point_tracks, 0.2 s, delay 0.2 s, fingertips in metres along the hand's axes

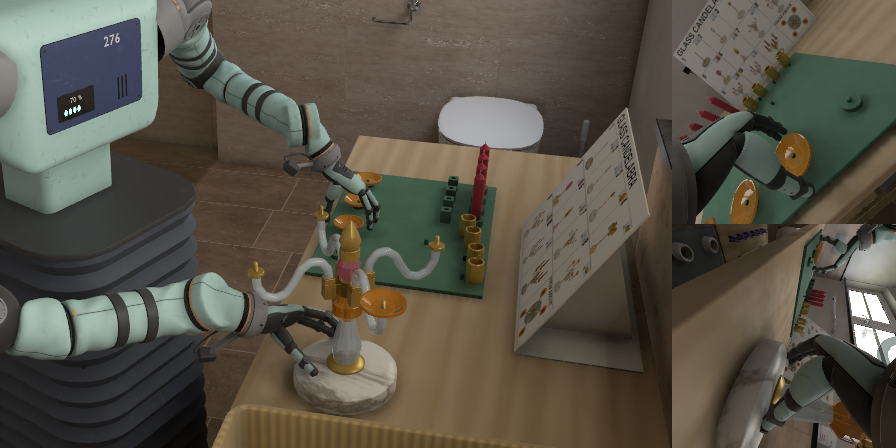R -19 190 1286, 73 68 1, 45 -48 75, 79, tips 3 -6 103, 13 87 104, 3 85 105. L 24 -7 1663, -3 88 48, -97 -14 20, 72, tips 13 3 105, 20 -82 105, 6 -81 105. Base. Camera 818, 2 -88 -48
0: (262.3, 296.8, 1.285)
1: (306.1, 373.8, 1.248)
2: (337.4, 333.2, 1.323)
3 thumb: (0.003, -0.006, 0.103)
4 index: (0.013, 0.087, 0.104)
5 middle: (0.003, 0.085, 0.105)
10: (349.9, 161.3, 1.606)
11: (324.2, 216.0, 1.672)
12: (371.5, 222.5, 1.654)
13 thumb: (0.013, 0.003, 0.105)
14 index: (0.020, -0.082, 0.105)
15 middle: (0.006, -0.081, 0.105)
base: (0.000, 0.000, 0.000)

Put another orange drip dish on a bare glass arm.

0: (262.8, 300.1, 1.287)
1: (306.0, 377.2, 1.251)
2: (337.0, 337.3, 1.325)
3 thumb: (0.013, -0.006, 0.105)
4 index: (0.018, 0.085, 0.105)
5 middle: (0.003, 0.084, 0.105)
10: (350.3, 161.5, 1.606)
11: (328.2, 216.6, 1.671)
12: (368.2, 222.2, 1.655)
13 thumb: (0.013, -0.005, 0.105)
14 index: (0.020, -0.073, 0.105)
15 middle: (0.006, -0.074, 0.105)
